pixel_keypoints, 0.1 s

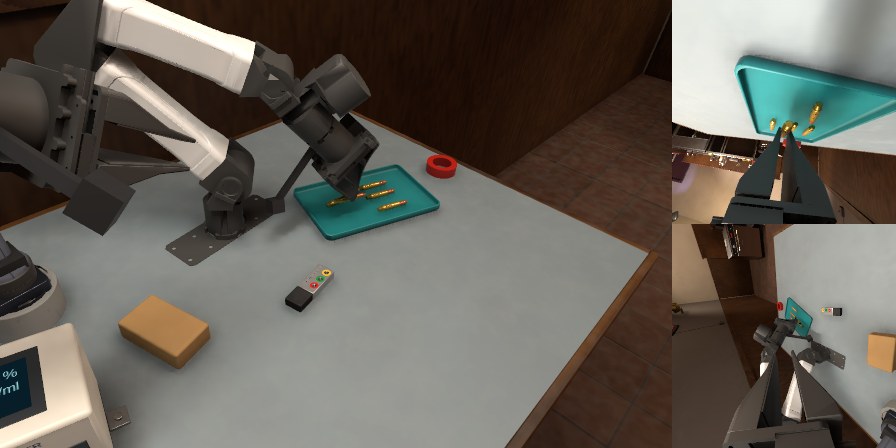R -123 -56 385, 52 -1 85, -26 95 17, 19. L 22 -50 842, 56 43 71, -45 -57 69, 9. Camera 527, 5 -78 -62

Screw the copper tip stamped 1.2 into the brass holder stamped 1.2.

R174357500345358501337424499 L468413514507460511513471515
